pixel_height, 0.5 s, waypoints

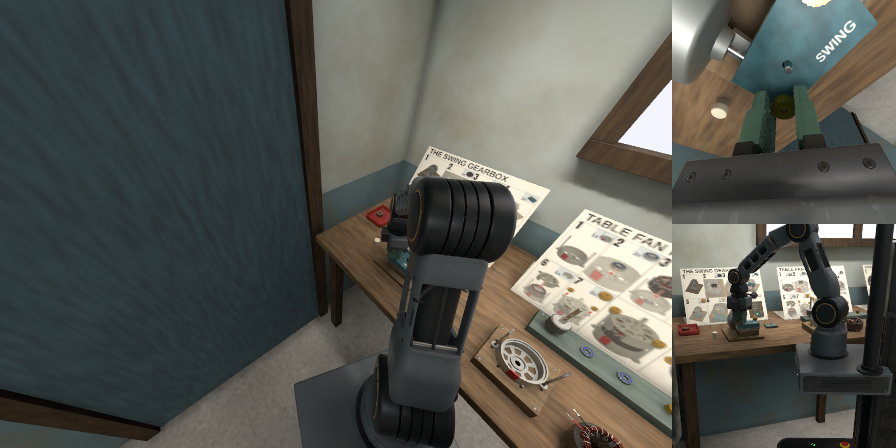R 187 561 480, 0 100 0, -11 0 -99, 21. Base. Camera 650, 0 68 74, 100 0 0

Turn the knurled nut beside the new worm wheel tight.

R392250088500625500509 B500500500
